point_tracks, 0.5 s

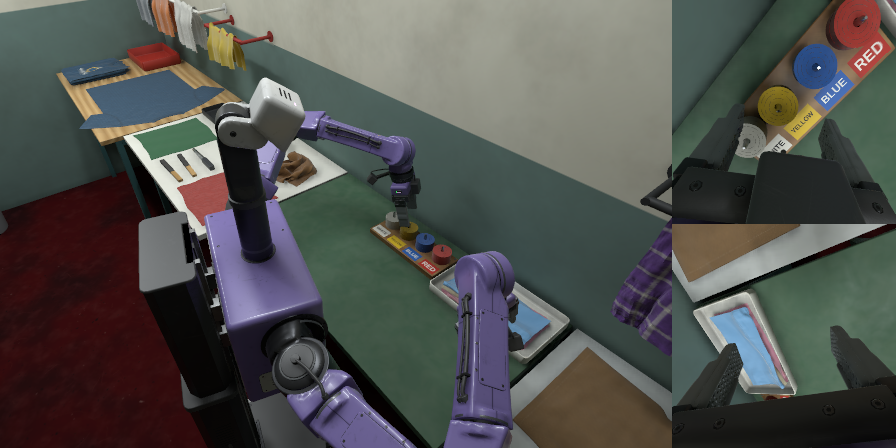R 303 211 841, 30 59 74, -84 54 -9, 93. L 216 -31 1264, 23 80 55, -37 60 -71, 81. Base. Camera 887, -3 -78 -63
0: (484.7, 301.1, 0.752)
1: (509.7, 312.8, 0.846)
2: (464.2, 344.6, 0.836)
10: (401.6, 178.1, 1.197)
11: (402.9, 222.7, 1.227)
12: (411.3, 203.1, 1.300)
base: (0.000, 0.000, 0.000)

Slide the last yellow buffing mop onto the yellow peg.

0: (484.4, 301.0, 0.752)
1: (509.6, 312.7, 0.846)
2: (464.0, 344.5, 0.836)
10: (372.7, 172.8, 1.144)
11: (373.9, 220.9, 1.170)
12: (385.6, 198.1, 1.251)
